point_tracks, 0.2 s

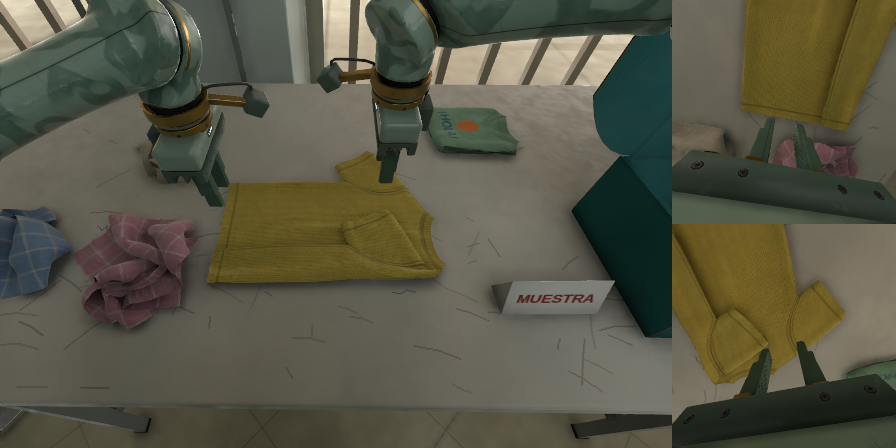R 76 -92 486, 0 55 84, -1 -84 55, 36. L -175 -51 464, 0 57 82, -1 82 -57, 27. Base. Head 0 52. Camera 412, 0 -62 -79
0: (396.3, 94.6, 0.385)
1: (385.6, 177.4, 0.471)
2: (382.3, 150.8, 0.501)
10: (184.5, 120.1, 0.366)
11: (212.8, 200.8, 0.451)
12: (220.1, 176.5, 0.478)
base: (0.000, 0.000, 0.000)
head: (0.000, 0.907)

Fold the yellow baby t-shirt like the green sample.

0: (384.0, 85.4, 0.417)
1: (376.3, 165.7, 0.500)
2: (373.6, 141.9, 0.531)
10: (192.4, 112.7, 0.388)
11: (217.8, 191.3, 0.473)
12: (224.5, 168.8, 0.500)
